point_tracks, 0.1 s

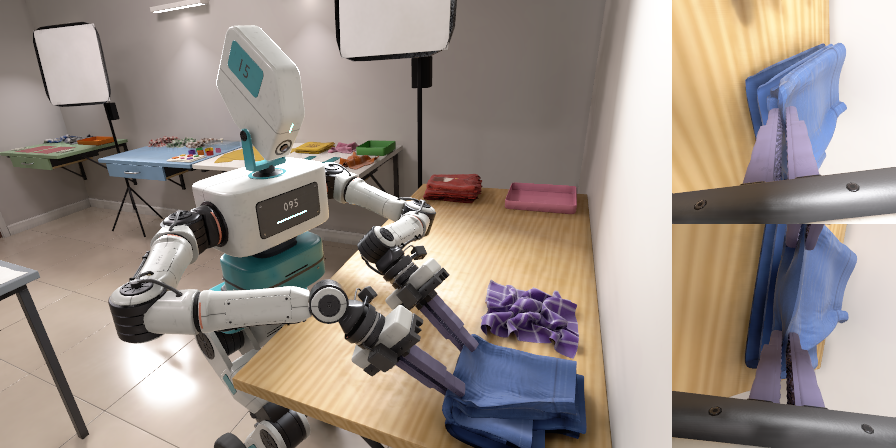R 196 275 689, 81 58 8, 51 -64 -57, 7. L 249 230 782, 64 73 -24, 51 -64 -57, 7. Base. Camera 1369, -8 -92 -38
0: (395.3, 347.5, 0.679)
1: (447.4, 390.9, 0.696)
2: (458.2, 384.4, 0.681)
10: (422.5, 295.9, 0.811)
11: (471.5, 341.2, 0.775)
12: (461.8, 347.9, 0.790)
base: (0.000, 0.000, 0.000)

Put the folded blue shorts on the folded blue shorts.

0: (395.6, 347.7, 0.679)
1: (443.5, 393.7, 0.702)
2: (462.9, 382.1, 0.675)
10: (422.8, 296.1, 0.811)
11: (475.7, 338.7, 0.769)
12: (458.3, 350.6, 0.796)
